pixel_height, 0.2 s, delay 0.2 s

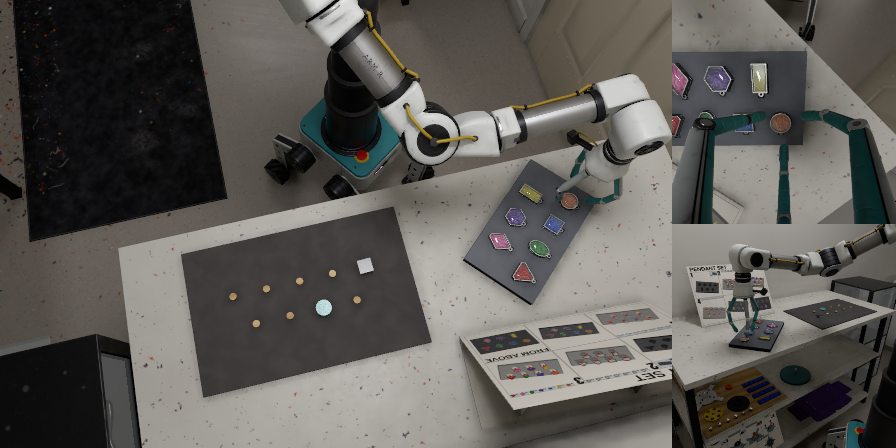R 526 1177 457, 0 100 0, 91 0 41, 60, tips 0 -37 200, 32 18 200, -31 18 200. Base. Camera 1242, -1 95 31, 100 1 0

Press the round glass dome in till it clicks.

R578157132500500500510t500496500i505502500m495503500 B500500500
